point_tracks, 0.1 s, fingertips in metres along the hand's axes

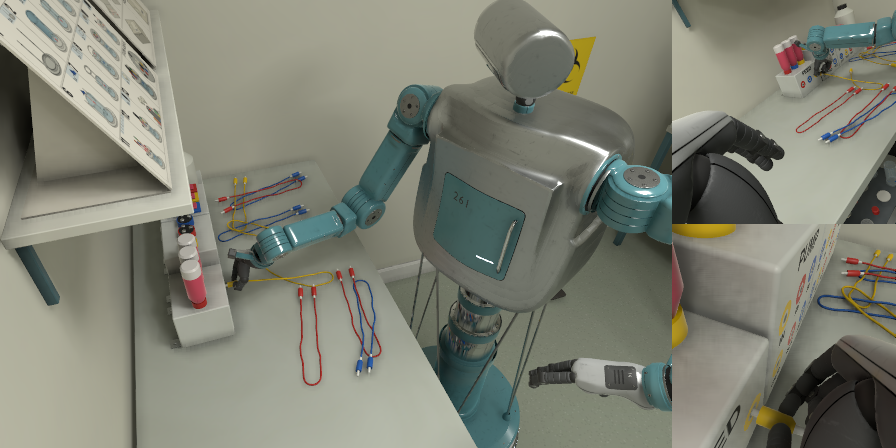R -267 162 1262, -41 86 31, -28 -45 85, 1, tips 17 35 106, 18 58 108, 6 45 63. L 394 270 812, -8 48 88, 98 21 -2, 96, tips 15 12 123, 21 -106 124, 4 -106 125. Base. Camera 978, 0 -77 -64
0: (249.6, 246.5, 1.224)
1: (233.6, 287.3, 1.253)
2: (232.8, 282.8, 1.271)
3 thumb: (0.017, 0.035, 0.106)
4 index: (0.018, 0.058, 0.108)
5 middle: (0.006, 0.045, 0.063)
10: (610.3, 368.4, 0.707)
11: (602.7, 390.8, 0.811)
12: (534.8, 376.1, 0.813)
13 thumb: (0.015, 0.012, 0.123)
14 index: (0.021, -0.106, 0.124)
15 middle: (0.004, -0.106, 0.125)
base: (0.000, 0.000, 0.000)

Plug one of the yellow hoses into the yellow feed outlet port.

0: (245.6, 247.2, 1.220)
1: (229.5, 288.0, 1.248)
2: (228.7, 283.7, 1.265)
3 thumb: (0.022, 0.063, 0.085)
4 index: (0.025, 0.031, 0.086)
10: (609.7, 368.8, 0.707)
11: (602.2, 391.1, 0.811)
12: (534.2, 376.4, 0.813)
